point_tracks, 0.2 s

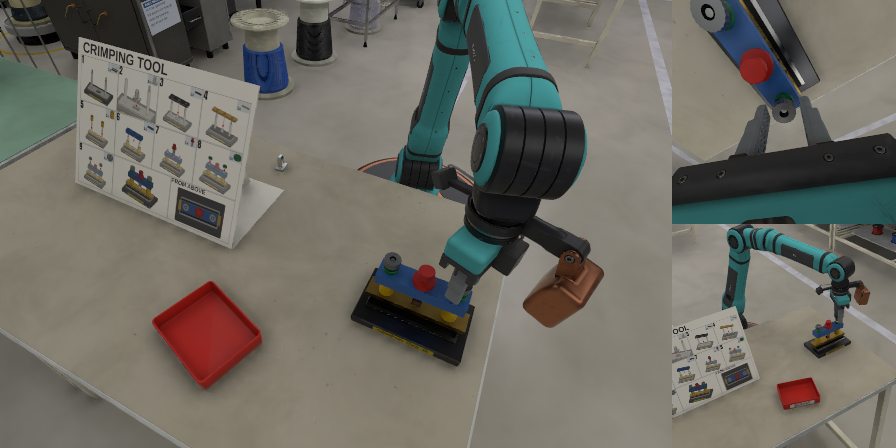R 179 85 528, -2 69 72, 72 -49 49, 36. Base. Camera 564, 3 -69 -73
0: (489.9, 224.7, 0.441)
1: (451.3, 295.4, 0.514)
2: (473.5, 272.4, 0.542)
base: (0.000, 0.000, 0.000)

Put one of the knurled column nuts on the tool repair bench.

0: (490.3, 224.3, 0.442)
1: (443.6, 285.5, 0.525)
2: (481.6, 281.1, 0.532)
